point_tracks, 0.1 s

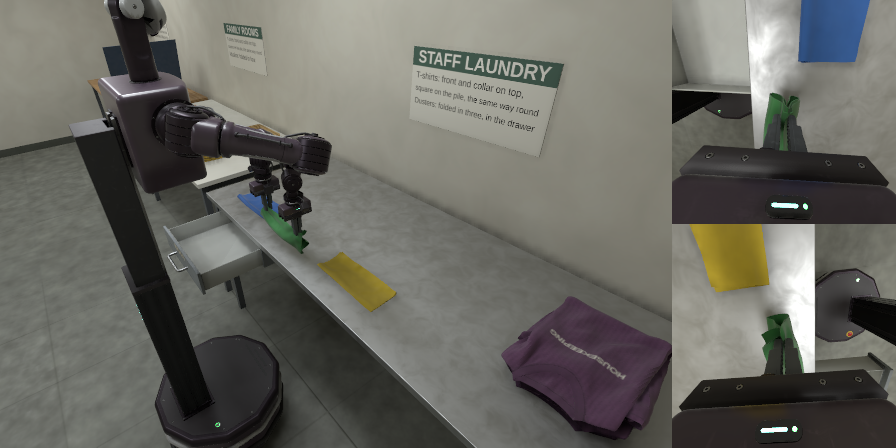R -141 26 1397, 4 84 54, -81 35 -47, 3. L -277 -70 1559, 4 84 54, 81 -34 47, 9. Base. Camera 1693, -4 -84 -54
0: (293.2, 201.7, 1.332)
1: (299.2, 229.1, 1.403)
2: (293.7, 231.4, 1.392)
10: (262.8, 179.3, 1.494)
11: (270.2, 204.7, 1.565)
12: (263.8, 207.0, 1.552)
base: (0.000, 0.000, 0.000)

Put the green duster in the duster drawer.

0: (285.0, 205.1, 1.317)
1: (291.6, 232.6, 1.387)
2: (285.7, 235.1, 1.376)
10: (255.1, 181.9, 1.477)
11: (262.6, 207.6, 1.548)
12: (256.4, 209.7, 1.535)
